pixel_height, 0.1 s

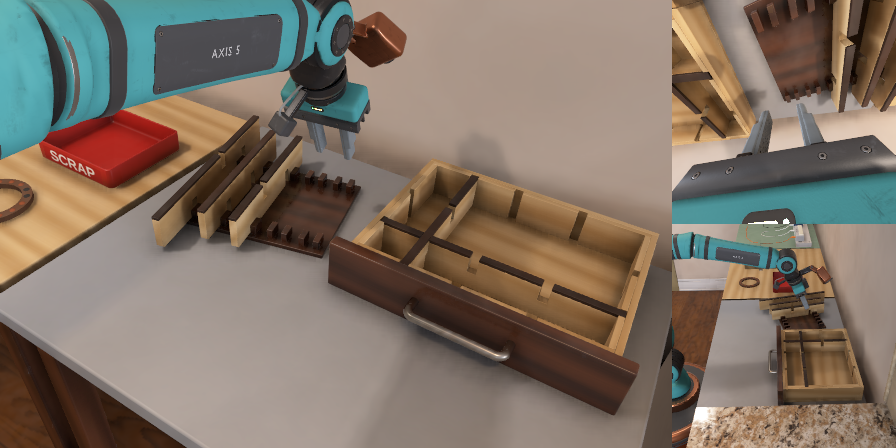R 14 449 764, 16 93 34, -91 0 41, 36. Camera 588, 2 62 79, 100 -4 0

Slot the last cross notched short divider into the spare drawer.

R289138134498493502500
